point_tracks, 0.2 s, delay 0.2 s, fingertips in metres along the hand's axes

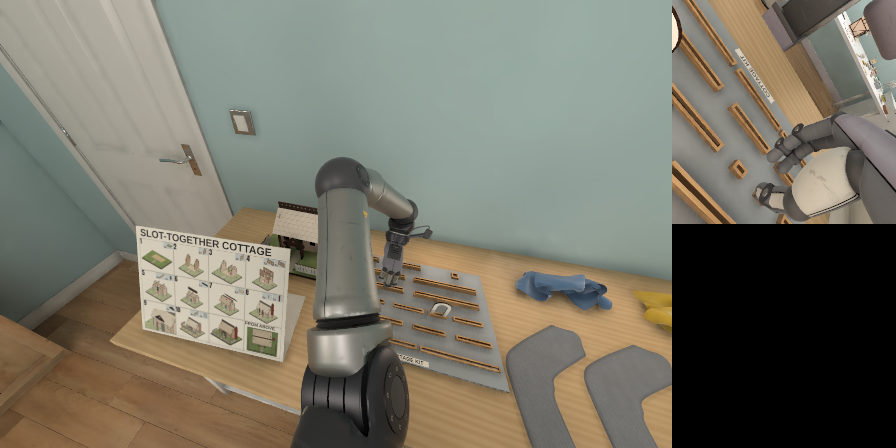R 154 160 653, -10 74 67, -26 63 -73, 18, tips 12 24 104, 20 54 105, 5 55 105, -8 34 55. Base. Head -75 40. Camera 641, 0 -76 -64
0: (400.1, 251.0, 0.572)
1: (388.4, 272.6, 0.667)
2: (387.2, 283.3, 0.639)
3 thumb: (0.012, 0.024, 0.104)
4 index: (0.020, 0.054, 0.105)
5 middle: (0.005, 0.055, 0.105)
6 ring: (-0.008, 0.034, 0.055)
base: (0.000, 0.000, 0.000)
head: (-1.301, 0.698)

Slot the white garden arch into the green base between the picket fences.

0: (440.6, 257.3, 0.531)
1: (425.9, 280.6, 0.624)
2: (426.5, 292.4, 0.595)
5 middle: (0.006, 0.055, 0.105)
head: (-1.299, 0.699)
